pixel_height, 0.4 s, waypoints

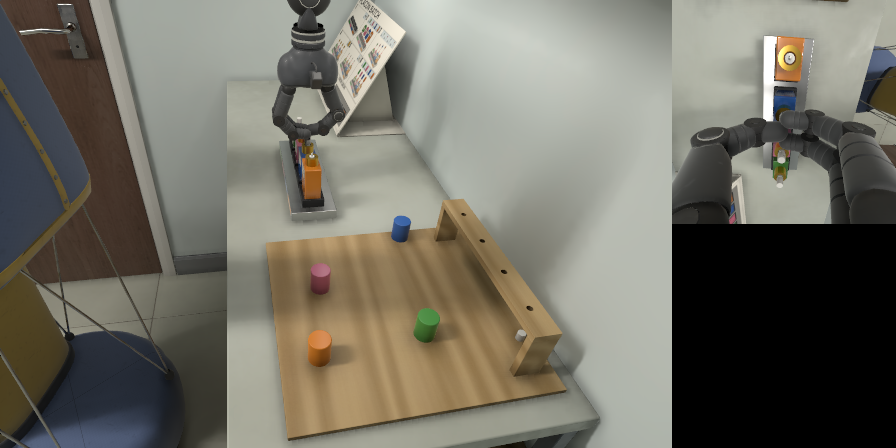R -36 409 799, 0 100 -1, -98 0 -18, 0, tips 0 -7 154, 15 5 155, -15 5 158. Base. Camera 531, 3 62 78, 100 -5 0

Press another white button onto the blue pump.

R306133128501500501500t500502502i500498503m500498499 B500500500
